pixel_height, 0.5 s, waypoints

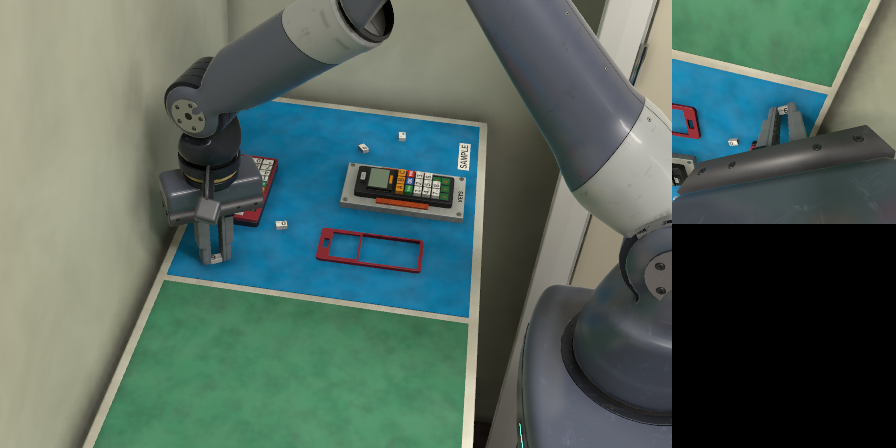R -114 756 797, 0 100 0, -93 0 -36, 14. Base. Camera 772, 3 66 75, 100 -5 0

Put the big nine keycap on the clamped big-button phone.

R225238031500494500497 B500500500
